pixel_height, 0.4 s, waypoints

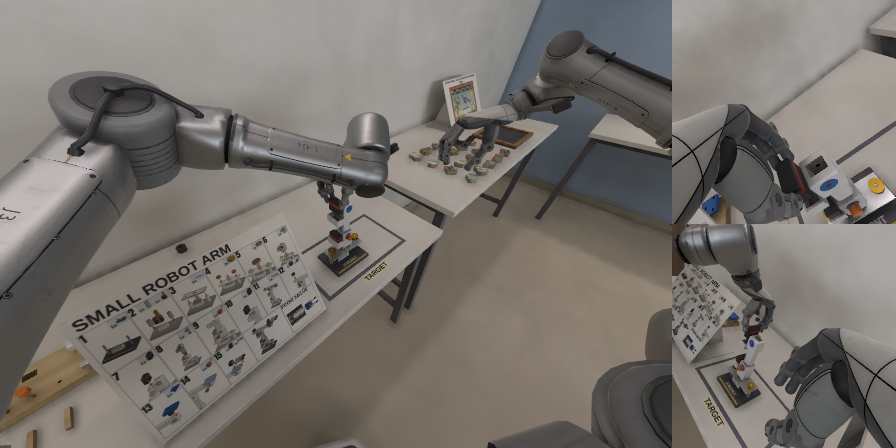R 306 283 556, -23 96 -14, -93 -18 31, 38, tips 14 23 134, 25 78 135, 7 77 136, -11 43 72. L -1 380 524, 0 100 1, 65 1 -76, 35, tips 14 -25 134, 26 -76 135, 7 -76 136, -12 -47 60. Base. Camera 634, 0 66 75, 100 0 0

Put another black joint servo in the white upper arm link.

R457161351500500500499t500499500m500501500r500500499 L335205237500500500485t502484496i498507499m500509498r500500500 B500500500
